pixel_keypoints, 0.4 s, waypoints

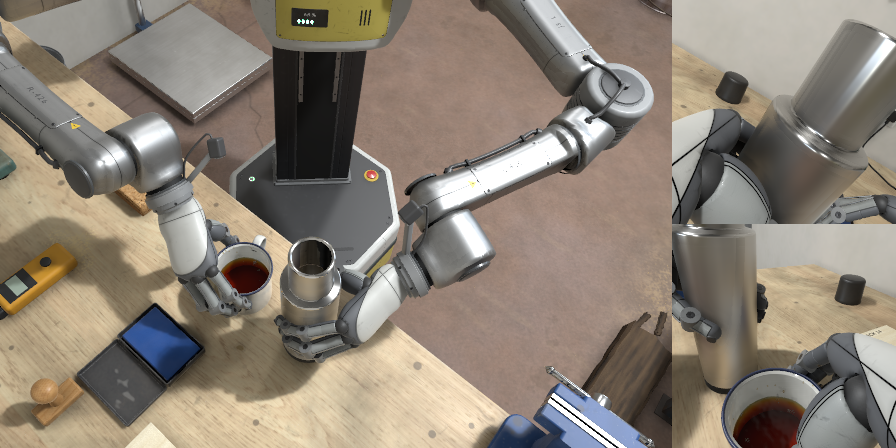R -144 78 832, 43 45 78, 6 85 -53, 74, tips 11 6 134, 25 97 136, 6 96 135, -11 92 131. L -56 108 751, -90 -1 43, 26 -81 53, 51, tips 13 -16 133, 26 -81 134, 7 -86 135, -10 -92 131. Camera 806, 7 -53 -84

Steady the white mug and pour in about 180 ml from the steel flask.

R353524500405533501403621498t500499500i500501500m500501500r500501500 L540627501465581502449654499t500501500i500500500m500499500r500499500
